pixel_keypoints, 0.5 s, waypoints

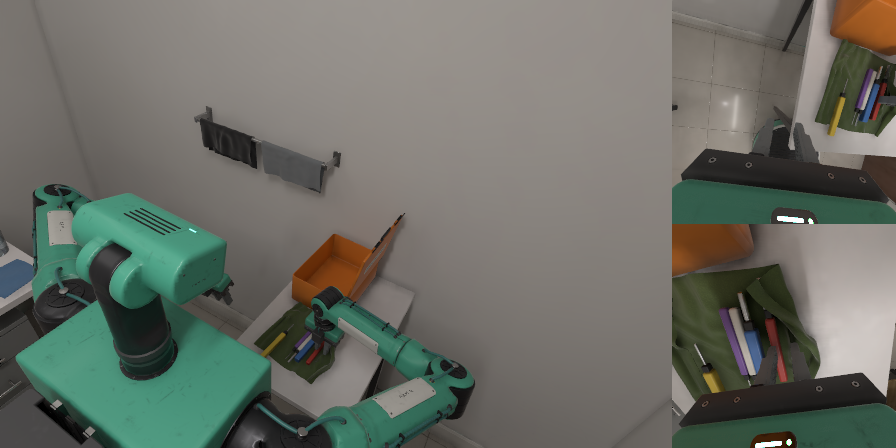R -43 378 1204, -10 78 61, 84 40 -37, 20. L -336 222 1178, 14 68 72, 87 26 -41, 29. Base. Camera 1063, 10 -79 -61

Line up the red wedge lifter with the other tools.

R486643500478676500489686500 L373574500 B500500500
